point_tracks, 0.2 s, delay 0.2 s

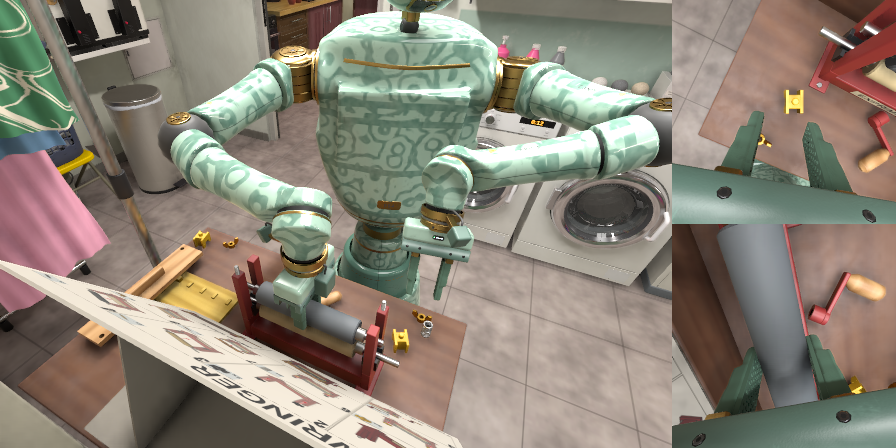R -49 150 598, -2 76 65, 45 -57 69, 41. L 157 117 618, -13 94 30, -97 -18 14, 38. Base. Camera 619, 1 -77 -64
0: (304.1, 262.0, 0.520)
1: (297.5, 323.4, 0.577)
2: (315.2, 297.2, 0.619)
10: (437.8, 225.1, 0.582)
11: (406.6, 284.8, 0.622)
12: (439.2, 291.6, 0.614)
base: (0.000, 0.000, 0.000)

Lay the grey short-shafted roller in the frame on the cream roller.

0: (304.1, 261.9, 0.521)
1: (294.7, 327.6, 0.571)
2: (317.8, 293.3, 0.626)
10: (437.8, 225.1, 0.582)
11: (406.6, 284.8, 0.622)
12: (439.1, 291.6, 0.614)
